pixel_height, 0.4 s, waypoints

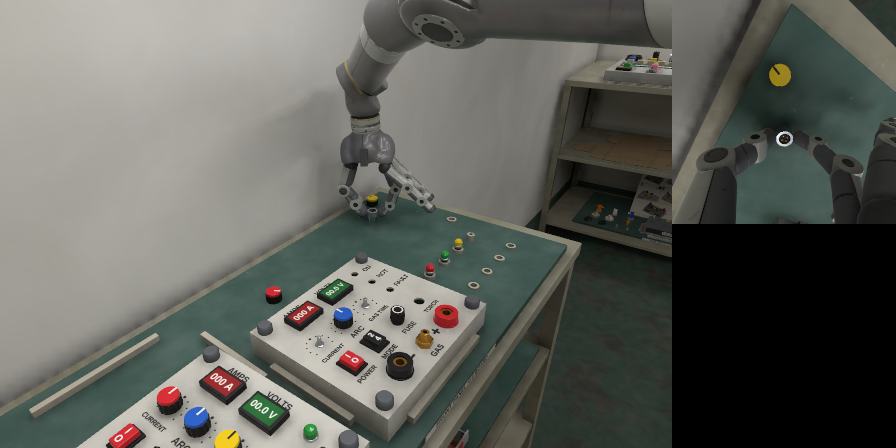R 57 452 906, 6 100 -1, 98 -6 -18, 21, tips 0 -22 176, 30 122 159, 0 22 179, -30 125 156. Base. Camera 501, -2 48 88, 100 5 0

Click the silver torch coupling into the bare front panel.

R371206050500500500482t500517493i500494505m500472488r500493506 B500500500
